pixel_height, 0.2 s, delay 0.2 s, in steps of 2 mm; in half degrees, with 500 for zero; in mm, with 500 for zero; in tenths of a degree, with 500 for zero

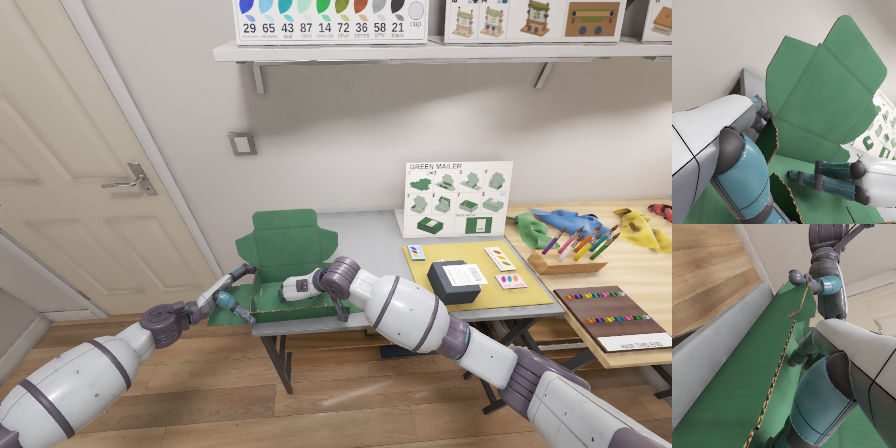R -118 707 450, -8 84 54, -99 -3 -11, 79, tips 19 -11 151, 22 123 154, 9 54 93. L -242 675 420, 93 35 7, 9 -2 -100, 119, tips 20 33 140, 29 -155 134, 6 -147 143. Base. Camera 1524, 0 67 74, 100 0 0

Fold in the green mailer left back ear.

R301291401499501497485t506502501i504489503m500500500 L258292423500500500500t500495503i500503502m501504501
